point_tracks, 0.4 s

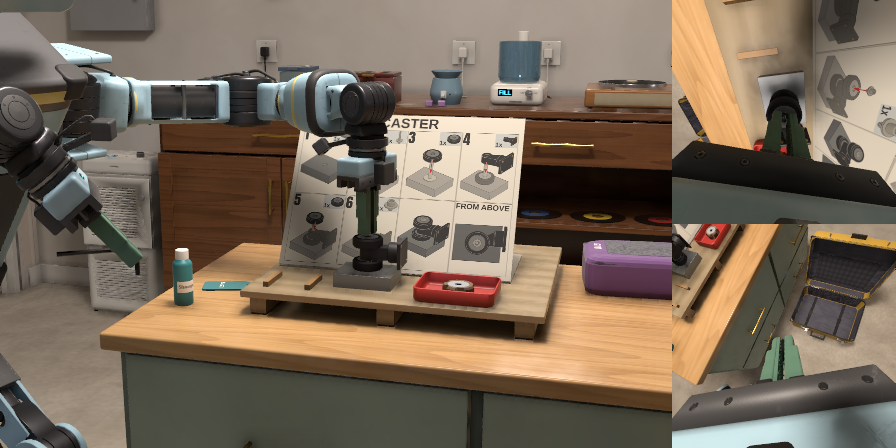R -249 36 1102, 62 71 35, 28 21 -93, 4. L 53 4 1547, 1 98 22, 60 -18 78, 9. Base. Camera 1154, -1 -97 -23
0: (56.8, 180.9, 1.060)
1: (127.9, 250.5, 1.113)
2: (129.4, 255.4, 1.090)
10: (366.4, 155.2, 1.521)
11: (371.3, 224.0, 1.558)
12: (361.6, 227.1, 1.536)
base: (0.000, 0.000, 0.000)

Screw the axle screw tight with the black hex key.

0: (56.8, 180.8, 1.060)
1: (128.1, 250.8, 1.111)
2: (129.3, 254.9, 1.092)
10: (366.5, 155.1, 1.521)
11: (373.1, 223.4, 1.562)
12: (359.7, 227.6, 1.531)
